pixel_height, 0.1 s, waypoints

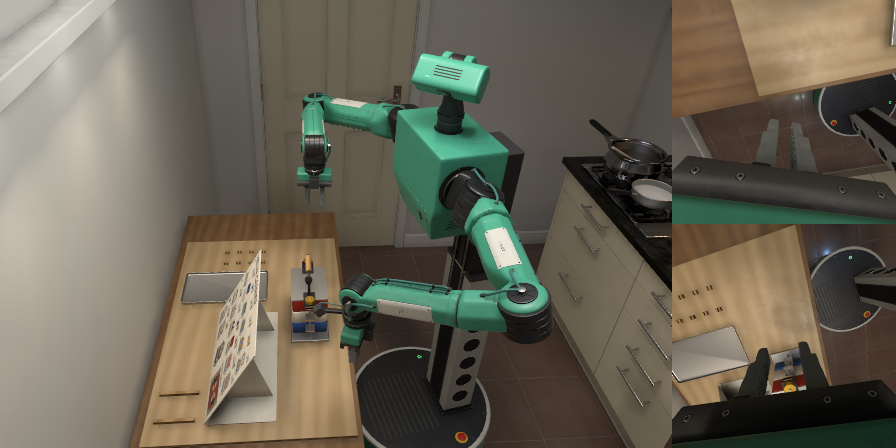R -50 1004 1560, 1 100 0, 100 0 -2, 35. L 69 1066 948, 0 100 0, 31 0 95, 14. Base. Camera 1308, 1 57 82, 100 -2 0

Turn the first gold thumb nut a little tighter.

done
